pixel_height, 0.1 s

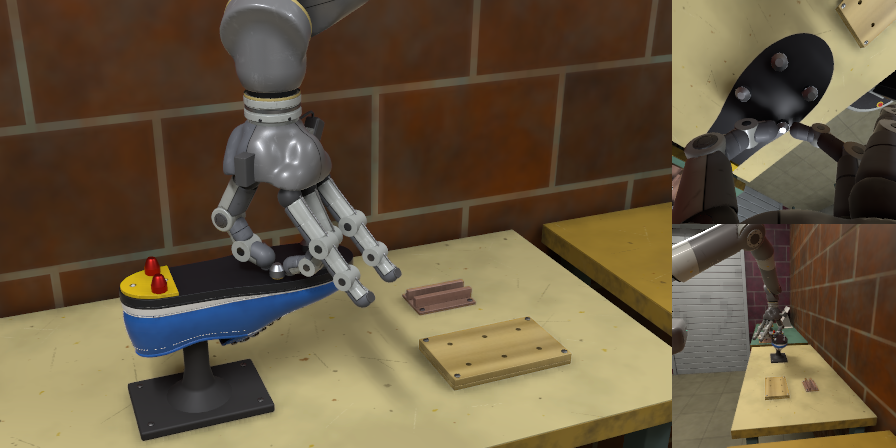R -68 447 885, 0 100 0, 88 0 -48, 14, tips 0 -20 158, 30 123 159, 0 17 160, -30 121 160. Base. Camera 626, 0 41 91, 100 1 0

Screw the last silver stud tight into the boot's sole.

R277267178500500500501t500500500i500502499m500499500r500503497 B500500500
